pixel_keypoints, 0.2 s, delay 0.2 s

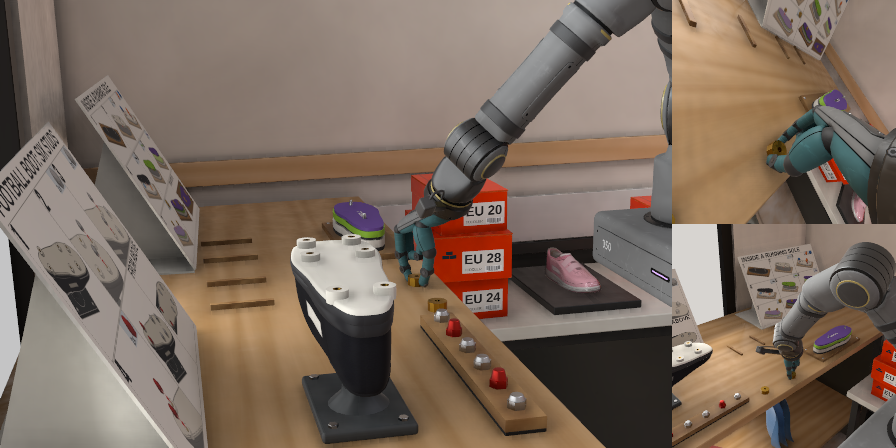R 111 72 1321, 3 97 23, -58 -17 80, 10, tips 13 23 104, 13 54 105, 5 37 58. Base. Camera 396, -3 -97 -23

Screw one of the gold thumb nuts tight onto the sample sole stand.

R575434502581562505571557499t501511497i502490497m500500497 B500500500
